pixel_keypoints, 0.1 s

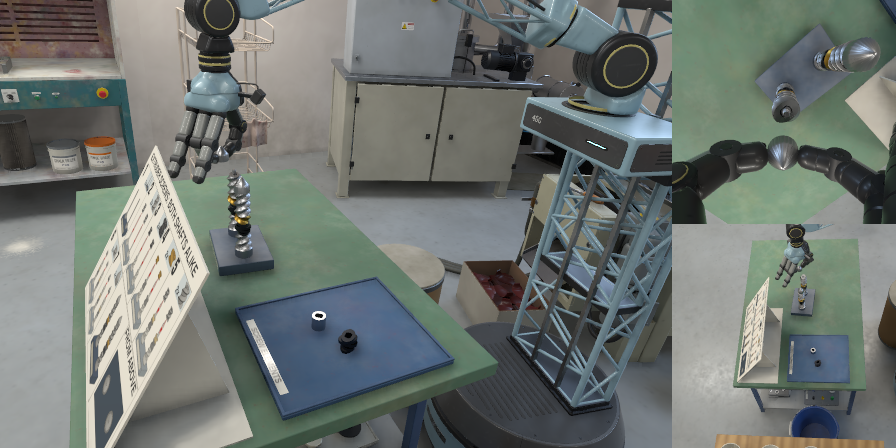R -239 -136 967, -6 89 46, -38 40 -83, 25, tips 0 -26 158, 30 112 167, 0 22 160, -30 110 169. Camera 532, 6 -89 -46

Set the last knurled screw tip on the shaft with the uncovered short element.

R382317501390401494382407508t500502499i500502499m500495498r500503497
